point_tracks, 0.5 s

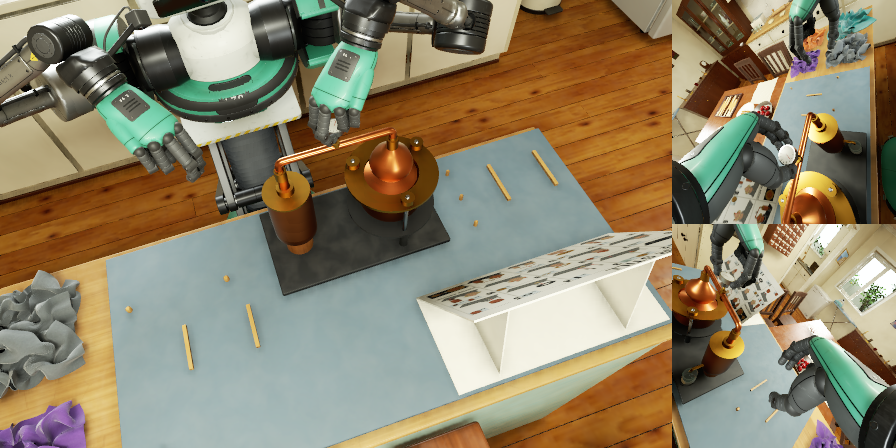R -235 -93 759, 17 59 79, 77 43 -48, 44, tips 15 18 124, 23 76 125, 6 76 125, -10 40 66, -22 40 60. L -3 -152 780, 4 50 87, 53 -75 41, 25, tips 15 -24 124, 24 -64 126, 6 -65 125, -10 -43 56, -22 -42 51. Base. Camera 929, -7 -51 -85
0: (143.0, 100.7, 0.664)
1: (168.0, 154.7, 0.775)
2: (193.7, 170.0, 0.744)
3: (0.015, 0.018, 0.124)
4: (0.023, 0.076, 0.125)
5: (0.006, 0.076, 0.125)
6: (-0.010, 0.040, 0.066)
7: (-0.022, 0.040, 0.060)
10: (329.2, 66.3, 0.676)
11: (340.8, 116.0, 0.789)
12: (325.6, 135.3, 0.770)
13: (0.015, -0.024, 0.124)
14: (0.024, -0.064, 0.126)
15: (0.006, -0.065, 0.125)
16: (-0.010, -0.043, 0.056)
17: (-0.022, -0.042, 0.051)
base: (0.000, 0.000, 0.000)

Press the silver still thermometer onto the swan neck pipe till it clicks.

0: (143.0, 100.7, 0.664)
1: (168.1, 154.7, 0.775)
2: (193.8, 170.0, 0.744)
6: (-0.010, 0.041, 0.066)
7: (-0.022, 0.040, 0.059)
10: (330.4, 71.2, 0.682)
11: (338.6, 122.4, 0.792)
12: (328.5, 135.3, 0.780)
13: (0.017, -0.038, 0.121)
14: (0.022, -0.054, 0.123)
15: (0.006, -0.060, 0.123)
16: (-0.011, -0.043, 0.056)
17: (-0.021, -0.041, 0.052)
